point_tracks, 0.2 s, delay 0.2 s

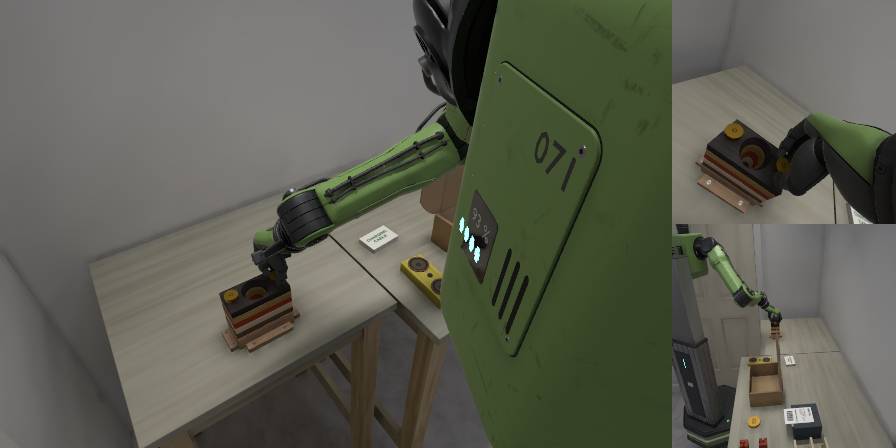R -116 98 785, 1 78 62, -59 -50 64, 17, tips 14 32 123, 24 64 124, 6 65 124, -11 42 56. Base. Camera 686, -2 -78 -62
0: (266.9, 225.2, 0.710)
1: (279.0, 280.0, 0.773)
2: (269.4, 268.7, 0.797)
3: (0.014, 0.032, 0.123)
4: (0.024, 0.064, 0.124)
5: (0.006, 0.065, 0.124)
6: (-0.011, 0.042, 0.056)
base: (0.000, 0.000, 0.000)

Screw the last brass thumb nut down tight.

0: (266.0, 224.4, 0.713)
1: (276.2, 280.0, 0.773)
2: (270.7, 267.6, 0.800)
3: (0.014, 0.031, 0.124)
4: (0.024, 0.065, 0.124)
5: (0.006, 0.066, 0.124)
6: (-0.010, 0.042, 0.056)
base: (0.000, 0.000, -0.001)
